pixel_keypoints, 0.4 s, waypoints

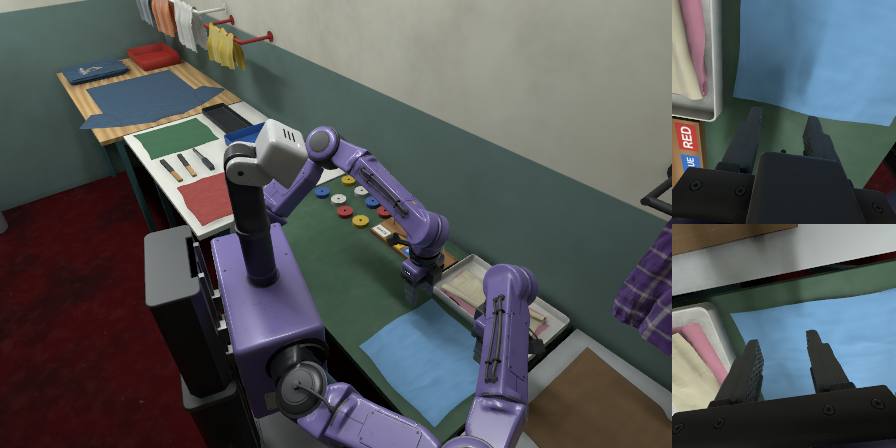R 330 275 911, 4 77 64, -80 41 -43, 47. L 206 173 1043, 5 77 64, -80 41 -44, 46. Base. Camera 887, -3 -78 -63

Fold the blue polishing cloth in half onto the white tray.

R645671508644708507624734507 L572582507558641505577622506 B500500500
